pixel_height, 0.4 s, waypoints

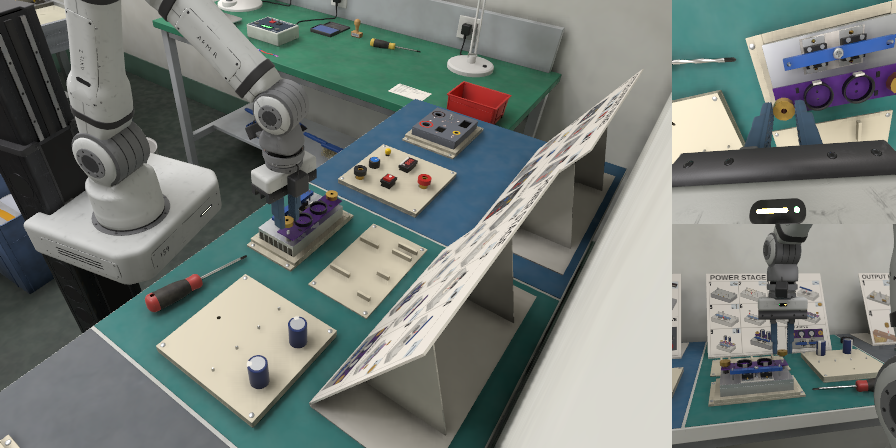R -76 578 694, 0 100 1, 69 0 72, 24. Camera 671, 2 65 76, 100 -3 0

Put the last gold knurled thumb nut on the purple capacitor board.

R287217092500501500494
